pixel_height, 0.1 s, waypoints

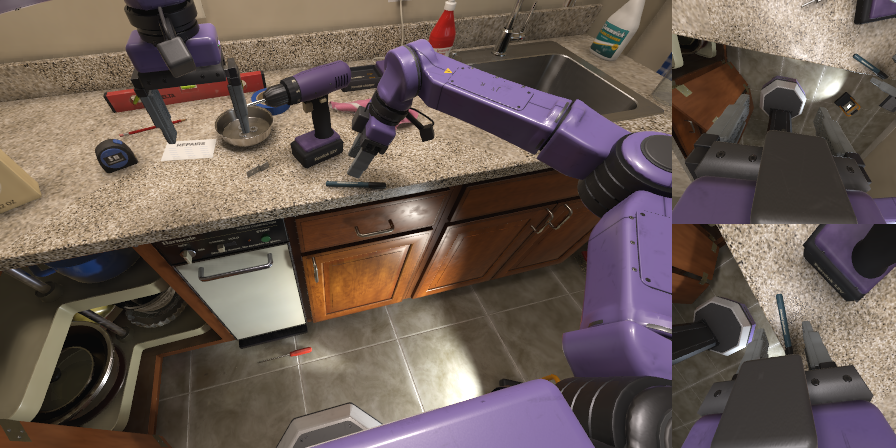R 42 433 496, -38 93 2, 6 1 100, 50. L -188 264 380, 0 100 0, 97 0 24, 94. Camera 506, 0 80 61, 100 0 0

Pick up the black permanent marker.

R346177028 L206125242
